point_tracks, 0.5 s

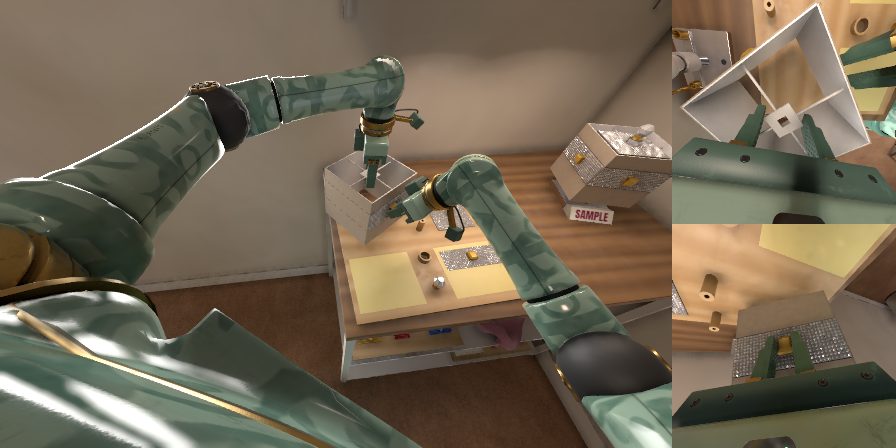R 149 -33 596, -38 19 90, -75 51 -43, 21. L 85 -121 603, 0 63 77, -7 77 -63, 50. Base. Camera 571, 0 -63 -77
0: (432.5, 194.9, 0.487)
1: (401.2, 205.6, 0.604)
2: (390.4, 213.7, 0.587)
10: (375.3, 128.8, 0.510)
11: (369.5, 183.5, 0.581)
12: (369.0, 165.1, 0.626)
base: (0.000, 0.000, 0.000)

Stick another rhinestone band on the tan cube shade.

0: (430.4, 193.8, 0.490)
1: (397.0, 206.7, 0.603)
2: (391.7, 210.7, 0.594)
10: (375.5, 128.6, 0.509)
11: (369.7, 182.0, 0.584)
12: (369.2, 166.3, 0.621)
